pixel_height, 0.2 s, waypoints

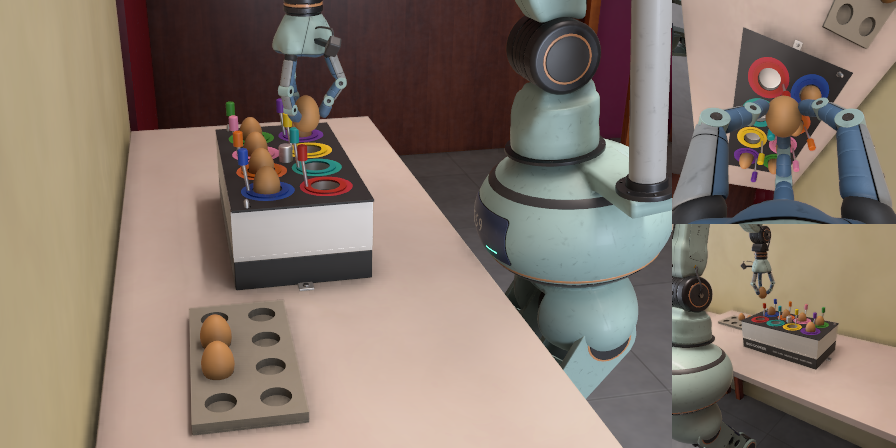R -52 375 1286, 0 100 0, -100 0 -1, 38, tips 0 -27 146, 23 14 146, -23 13 146. Base. Camera 655, 0 41 91, 100 1 0

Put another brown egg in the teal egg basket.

R308093289500503499485t500506498i492495497m506497498 B500500500
